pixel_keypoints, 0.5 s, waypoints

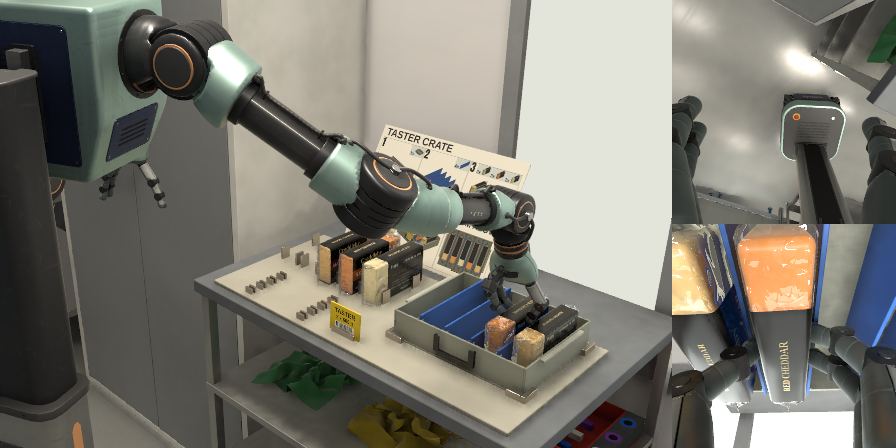R 337 163 1492, 20 81 56, -72 -26 64, 34, tips 0 -26 145, 12 25 146, -12 25 146. L -464 -61 1848, -1 92 39, 93 15 -33, 126, tips 0 75 145, 12 -74 147, -12 -74 147. Base. Camera 843, 1 -92 -40

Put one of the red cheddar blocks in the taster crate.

R675555500693637498666622501t500497500i500503500m500503500 L293384500325466500272452500 B500500500
